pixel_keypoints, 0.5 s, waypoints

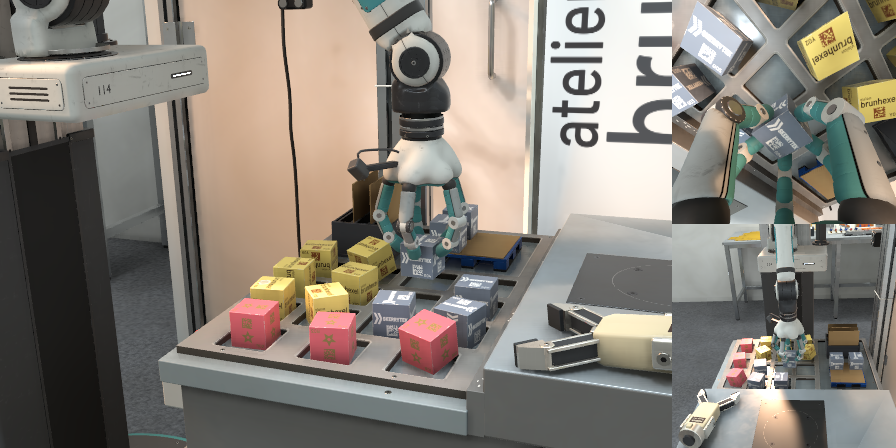R 122 26 1173, 5 96 28, 47 -27 84, 48, tips 0 -32 147, 30 -9 146, 18 27 146, -18 27 146, -29 -9 146. Base. Camera 446, -4 -96 -28

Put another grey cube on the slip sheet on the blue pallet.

R637344565632471569642457558t500510496i489503495m494490496r506489496l512502495 B500500500
